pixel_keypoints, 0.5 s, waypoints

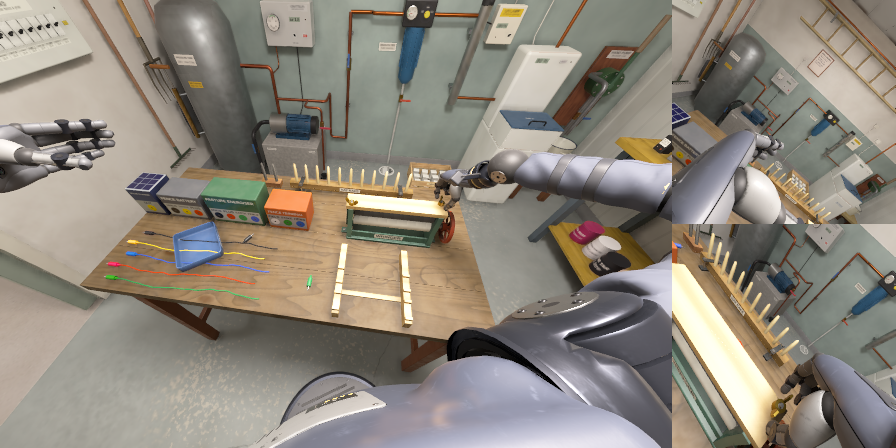R 328 -71 692, 0 64 77, -25 -74 62, 23, tips 15 20 124, 15 73 126, 6 43 73, -10 41 64, -22 40 58. L -369 -120 337, 89 -19 42, 43 67 -61, 96, tips 15 12 123, 21 -106 124, 4 -106 125, -13 -107 122, -28 -104 102. Base. Camera 665, 0 -64 -77

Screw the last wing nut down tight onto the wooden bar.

R623412488609466493603455485t500501499i500499500m500500500r500499502l501499502 L138385502 B500500500
